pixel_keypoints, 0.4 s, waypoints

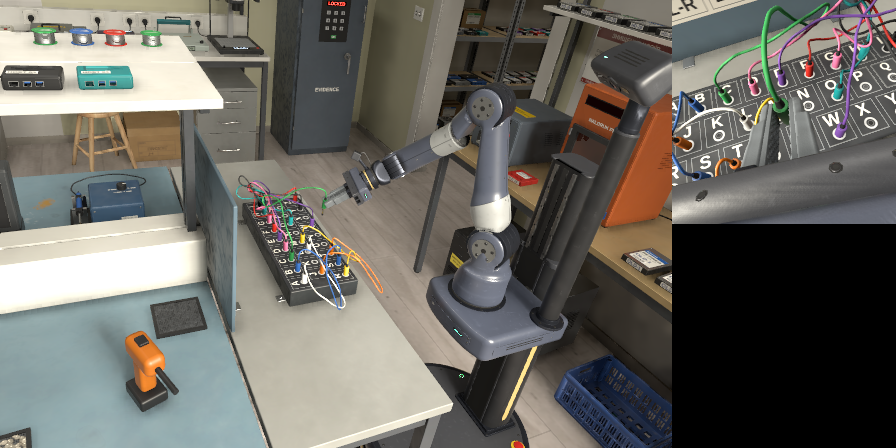R -23 -66 1529, -88 46 10, -25 -64 73, 13. Base. Camera 924, 12 -85 -52

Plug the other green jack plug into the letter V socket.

R518449540487487534485481528 B500500500
